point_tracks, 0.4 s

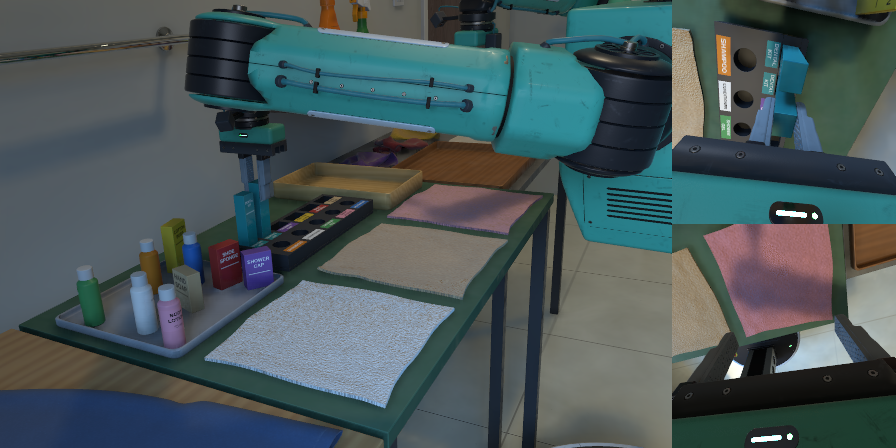R 279 -262 1253, 6 94 33, 57 -30 77, 110. L -140 -57 1118, 5 94 33, -88 -11 47, 21. Base. Camera 1173, -6 -94 -33
0: (475.9, 29.1, 1.214)
1: (461.4, 96.7, 1.204)
2: (487.2, 87.4, 1.303)
10: (250.1, 123.9, 1.079)
11: (247.0, 189.8, 1.128)
12: (266.0, 191.9, 1.108)
base: (0.000, 0.000, 0.000)

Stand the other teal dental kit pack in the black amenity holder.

0: (476.0, 29.1, 1.214)
1: (461.5, 96.7, 1.204)
2: (487.3, 87.4, 1.303)
10: (250.5, 129.6, 1.082)
11: (248.3, 195.3, 1.130)
12: (265.5, 197.3, 1.112)
